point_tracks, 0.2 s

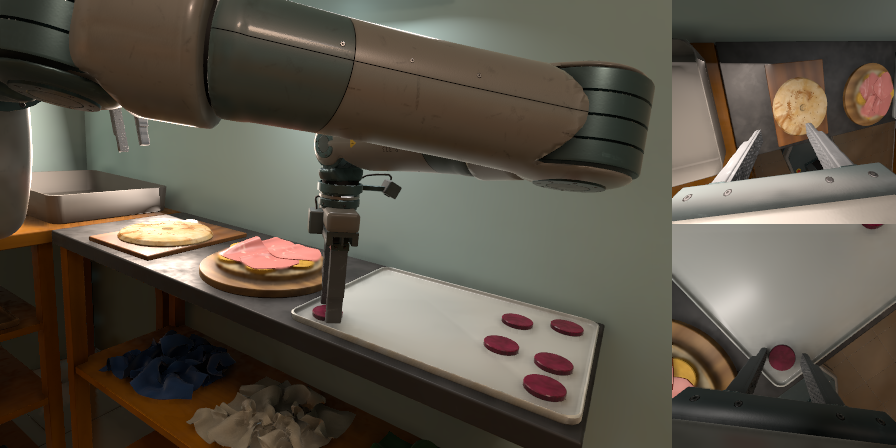R -8 132 712, -8 97 21, 13 22 -97, 62. L -510 -201 1103, 15 99 7, 83 -9 -55, 80. Base. Camera 307, 8 -97 -22
0: (335.4, 233.0, 0.686)
1: (327.0, 295.0, 0.751)
2: (332.9, 315.3, 0.672)
10: (123.3, 95.0, 1.094)
11: (144.1, 139.1, 1.076)
12: (121.1, 146.6, 1.130)
base: (0.000, 0.000, 0.000)

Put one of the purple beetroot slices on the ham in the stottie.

0: (335.6, 236.0, 0.688)
1: (327.2, 297.5, 0.753)
2: (333.1, 318.2, 0.674)
10: (123.2, 94.9, 1.094)
11: (144.0, 139.1, 1.075)
12: (121.1, 146.6, 1.130)
